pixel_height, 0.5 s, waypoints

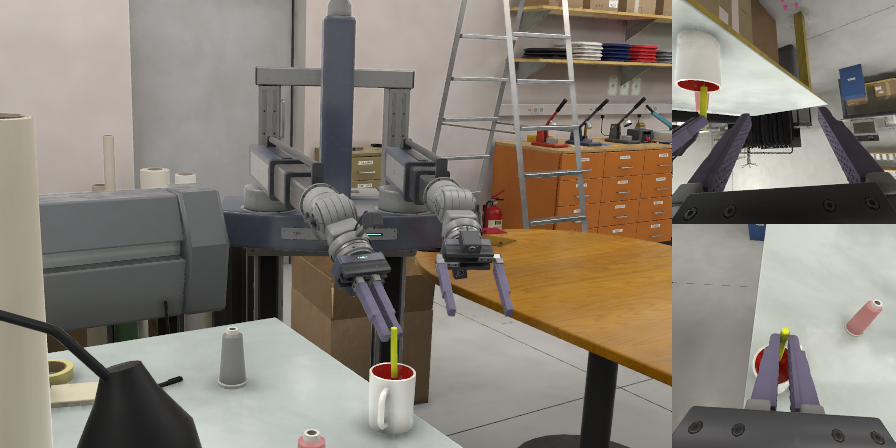R 89 381 1047, 36 58 -73, -90 0 -44, 9. L 237 369 1131, 6 53 -85, 100 0 7, 80. Camera 534, 1 21 98, 100 -2 0

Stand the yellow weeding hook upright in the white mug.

R388336143499500499492 L479312156499500500500
